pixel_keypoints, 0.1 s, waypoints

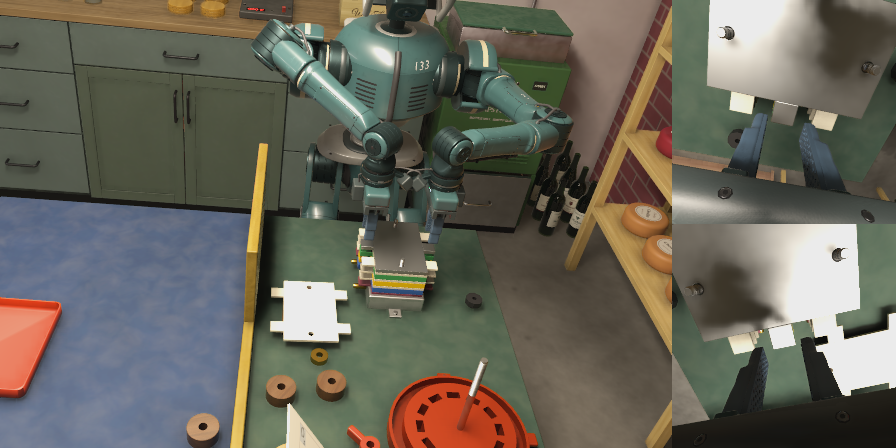R 68 9 1407, -10 80 59, 4 60 -80, 33. L 203 17 1419, -10 80 60, -3 -60 80, 32. Base. Camera 989, 11 -79 -60

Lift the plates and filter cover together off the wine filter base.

R539439504529499504531522504 L605446504592506502595526506 B500500500
